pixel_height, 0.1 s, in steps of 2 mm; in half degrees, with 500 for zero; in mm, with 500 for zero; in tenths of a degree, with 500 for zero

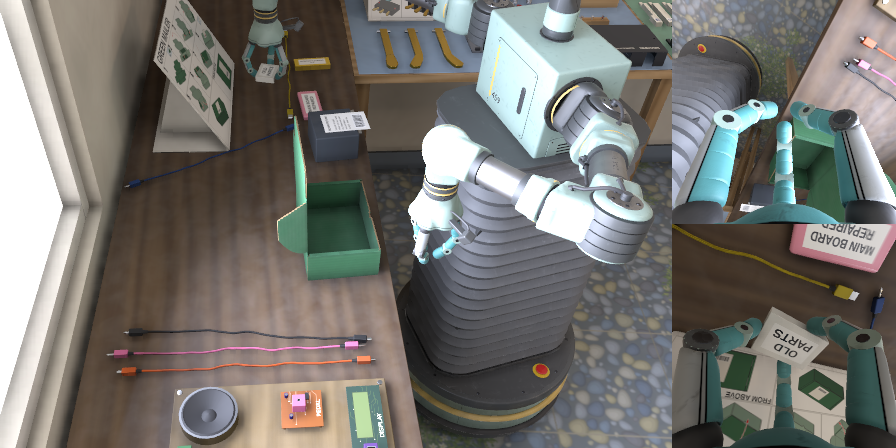R -152 996 1644, 0 100 0, -14 0 -99, 54, tips 0 -34 146, 31 18 146, -30 17 146. L 203 922 900, 0 100 0, -53 0 -85, 17, tips 0 17 147, 14 -8 147, -14 -8 146. Base. Camera 1892, 2 69 72, 100 -3 0

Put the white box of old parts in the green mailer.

R266061460500500500485t500507498i490495497m510495497 L428250485500500500501t500500500i500501500m500500500 B500500500
